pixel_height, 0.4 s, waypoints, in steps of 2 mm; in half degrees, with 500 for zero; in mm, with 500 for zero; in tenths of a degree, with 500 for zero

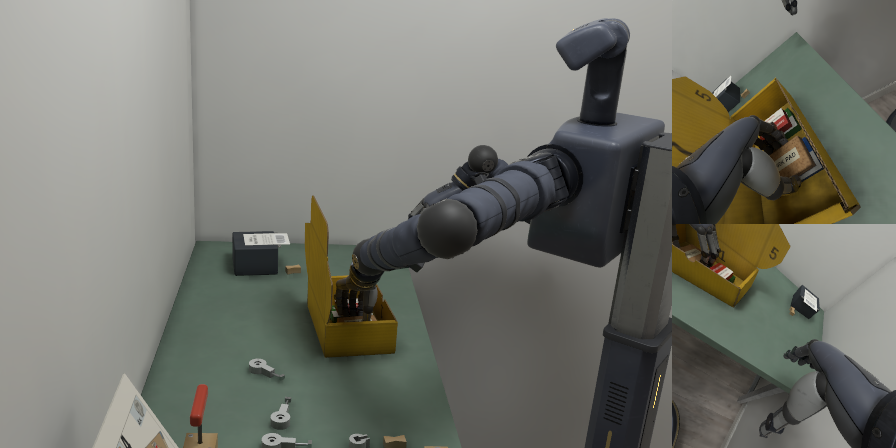R 283 713 1863, 0 100 0, -100 0 -2, 96, tips 15 -12 123, 21 102 125, 4 106 126, -12 106 121, -28 102 103. L 88 789 1518, 0 100 0, 19 0 -98, 48, tips 16 -15 125, 21 -77 125, 4 -77 125, -13 -77 122, -27 -73 110. Base. Camera 1678, 1 35 94, 100 -4 0

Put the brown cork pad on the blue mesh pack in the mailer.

R434233482500499501500t500500501i501503499m500500500r500500500l500500500 L360322442500499500485t500487498i500507499m500504499r501502500l500500500 B500500500
